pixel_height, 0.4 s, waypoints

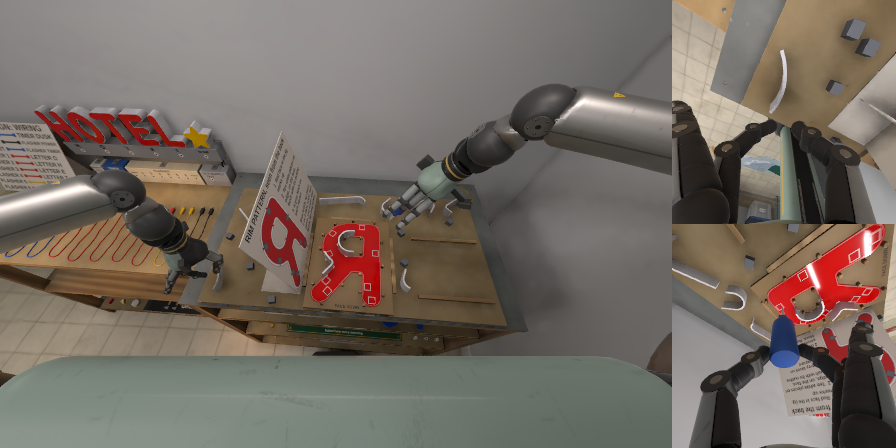R 188 462 401, -38 90 23, -55 -2 -84, 28, tips 0 -23 144, 23 84 143, 0 23 146, -23 77 145. L -360 608 258, 5 100 -4, 93 -3 37, 16, tips 0 18 145, 23 -101 131, 0 -16 147, -23 -102 129. Base. Head 0 55. Camera 728, 0 82 57, 100 0 0

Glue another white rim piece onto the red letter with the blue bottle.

R406198266500500500485t500508497i500505496m500487495r500500500 L205261137502515515501t500499500i500498498m500501500r500500500 B500500500
